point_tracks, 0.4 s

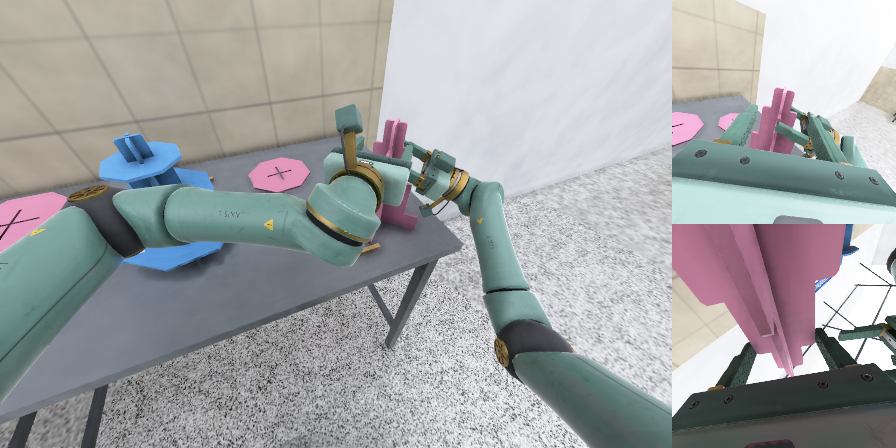R 127 -153 515, -87 -49 1, -38 68 -63, 81. L 78 -125 401, 38 -60 70, 93 27 -26, 71. Base. Head 0 46. Camera 466, 0 -70 -72
0: (443.6, 178.9, 0.514)
1: (399.5, 140.9, 0.547)
2: (388.8, 164.1, 0.483)
10: (360.1, 182.9, 0.317)
11: (409.2, 153.4, 0.390)
12: (355.9, 142.9, 0.413)
base: (0.000, 0.000, 0.000)
head: (-0.001, 0.798)

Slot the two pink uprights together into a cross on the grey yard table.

0: (443.7, 179.0, 0.514)
1: (400.7, 138.4, 0.556)
2: (387.1, 168.0, 0.474)
10: (360.2, 182.7, 0.317)
11: (398.6, 151.1, 0.394)
12: (365.8, 144.6, 0.408)
